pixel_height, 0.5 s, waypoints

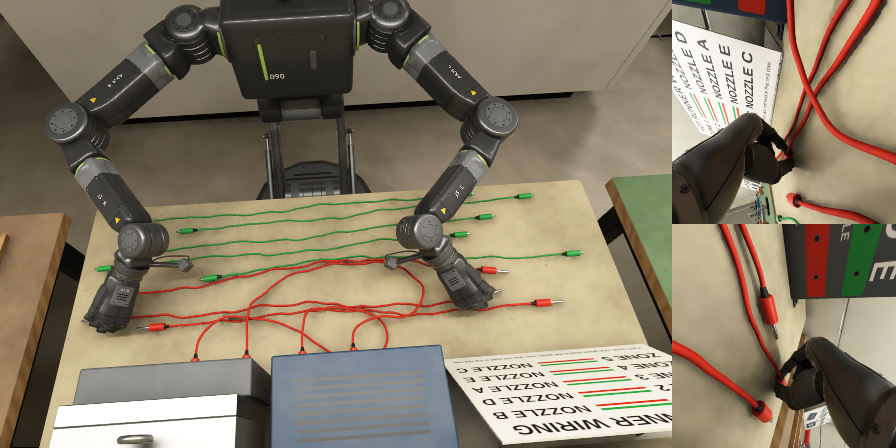R -510 874 243, -71 71 -5, 7 -1 -100, 1, tips 15 35 123, 16 59 125, 7 44 72, -10 40 63, -21 39 57. L 294 874 292, 70 70 13, -19 0 98, 1, tips 15 -36 124, 15 -60 126, 6 -44 70, -10 -40 62, -21 -40 56. Base. Camera 887, -2 88 47, 100 2 0

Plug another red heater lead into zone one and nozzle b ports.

R106315027501494499499t504528487i506470485m500500494r500501495l501501497 L477291027501507501499t504470486i507534483m500500494r500500496l500499496 B500500500
